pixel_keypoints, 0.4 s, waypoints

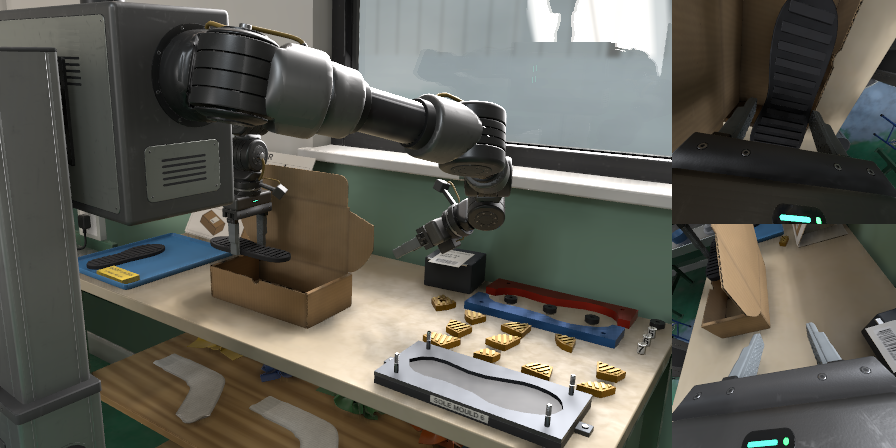R 155 53 1347, -67 42 61, 60 -19 78, 60. L -199 48 1422, -1 96 26, -60 20 -77, 73. Base. Camera 1346, 1 -97 -26

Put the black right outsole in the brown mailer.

R613500500 L437467476428551483448540470 B500500500
